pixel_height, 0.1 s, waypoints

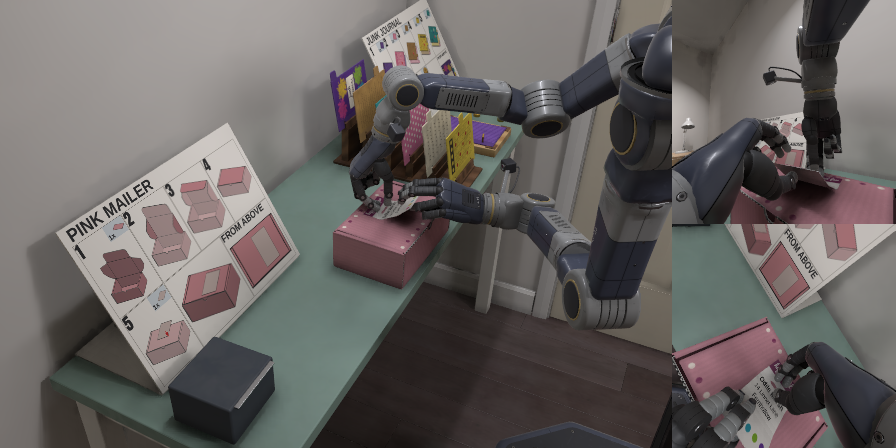R 87 714 1149, 35 93 -6, -93 36 4, 7, tips 15 36 124, 24 58 125, 6 58 125, -10 40 66, -21 39 59. L 138 687 1106, -85 41 34, 53 75 40, 29, tips 15 -25 124, 23 -69 125, 7 -68 125, -10 -40 66, -21 -39 59. Base. Camera 815, 0 56 83, 100 1 0

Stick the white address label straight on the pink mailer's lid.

R382205091500499498511t500500500i502512503m501509503r500501500l500500500 L409200127493504504502t500500500i500500500m500498500r500500499l501500499 B500500500
